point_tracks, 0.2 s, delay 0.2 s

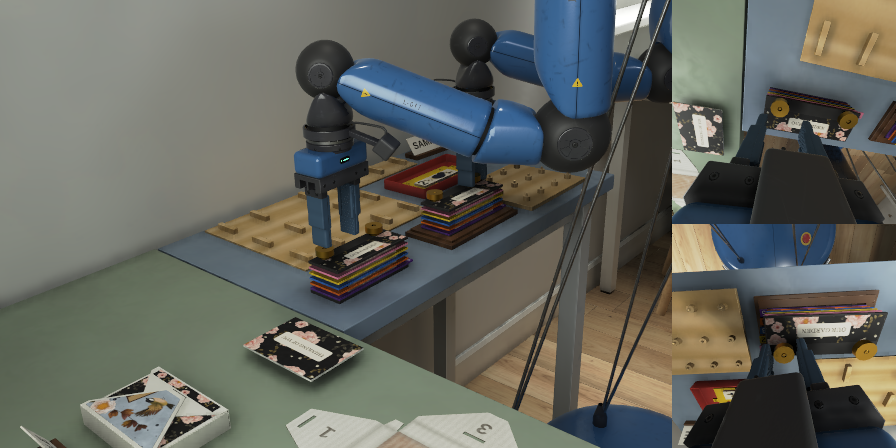R 234 -84 1311, 6 92 38, -59 34 -73, 34. L 0 10 1063, 6 92 38, 69 -31 66, 45. Base. Camera 504, -6 -92 -38
0: (472.1, 105.2, 1.266)
1: (478.7, 169.6, 1.331)
2: (464.0, 178.7, 1.291)
10: (329.4, 146.7, 1.018)
11: (350.8, 222.5, 1.085)
12: (318.5, 237.5, 1.042)
base: (0.000, 0.000, 0.000)

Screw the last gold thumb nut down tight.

0: (471.9, 105.1, 1.266)
1: (474.0, 172.3, 1.319)
2: (468.7, 175.7, 1.304)
10: (329.5, 146.5, 1.018)
11: (350.9, 222.4, 1.085)
12: (318.6, 237.3, 1.042)
